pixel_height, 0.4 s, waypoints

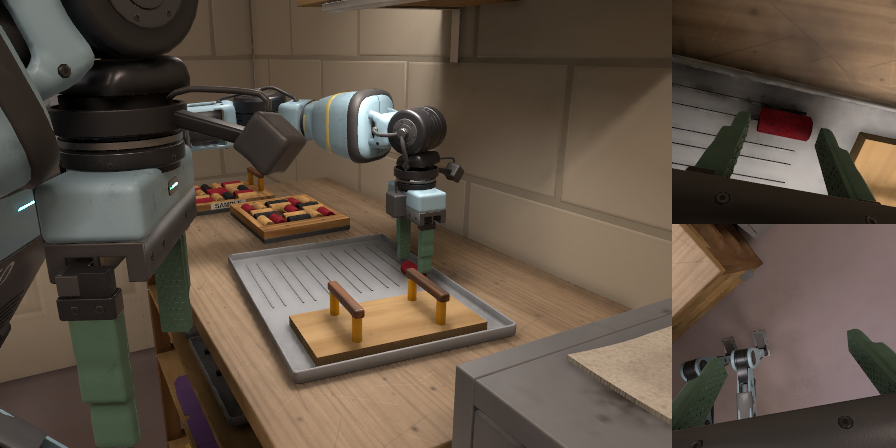R -115 177 299, 0 100 0, 3 0 -100, 110. L 122 329 861, 0 100 0, 35 0 -93, 60. Base. Camera 369, -1 30 95, 100 2 0

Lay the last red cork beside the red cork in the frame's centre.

R150357192 L413260034 B500500500
